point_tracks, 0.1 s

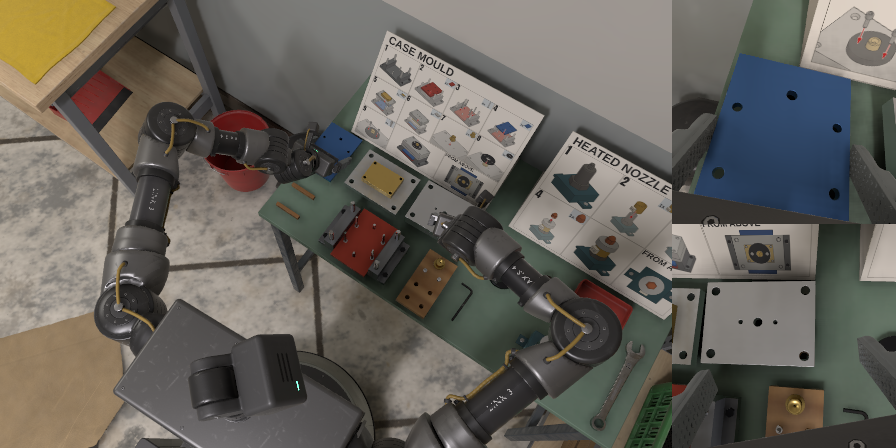R 280 4 1252, 19 -12 97, 94 31 -15, 110. L -14 -197 1499, 43 -29 85, 81 54 -23, 101. Base. Camera 1347, -2 -37 -93
0: (461.1, 232.0, 1.136)
1: (431.7, 215.8, 1.262)
2: (487.9, 233.9, 1.243)
10: (308.5, 158.3, 1.397)
11: (348.1, 161.2, 1.485)
12: (311.5, 138.4, 1.513)
base: (0.000, 0.000, 0.000)

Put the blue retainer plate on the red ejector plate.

10: (308.5, 156.7, 1.383)
11: (347.0, 158.7, 1.472)
12: (313.1, 137.7, 1.498)
